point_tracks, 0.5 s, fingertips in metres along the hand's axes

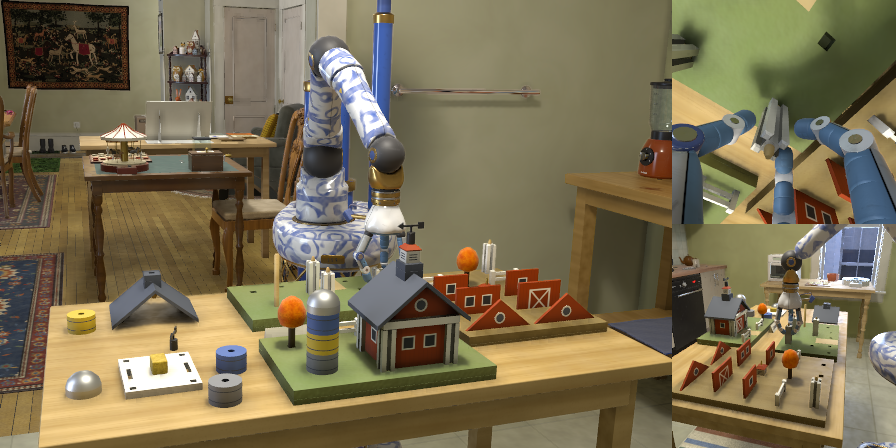R 101 105 1563, -1 98 19, 90 -8 44, 35, tips 0 -37 147, 17 10 146, -16 9 147. Base. Camera 488, 2 -98 -21
0: (384.2, 216.7, 1.540)
1: (371.5, 274.1, 1.551)
2: (394.0, 271.4, 1.575)
3 thumb: (0.000, -0.037, 0.147)
4 index: (0.017, 0.010, 0.146)
5 middle: (-0.016, 0.009, 0.147)
base: (0.000, 0.000, 0.000)

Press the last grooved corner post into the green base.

0: (385.7, 197.9, 1.534)
1: (372.8, 255.7, 1.545)
2: (395.6, 253.3, 1.569)
3 thumb: (0.000, -0.038, 0.146)
4 index: (0.017, 0.010, 0.147)
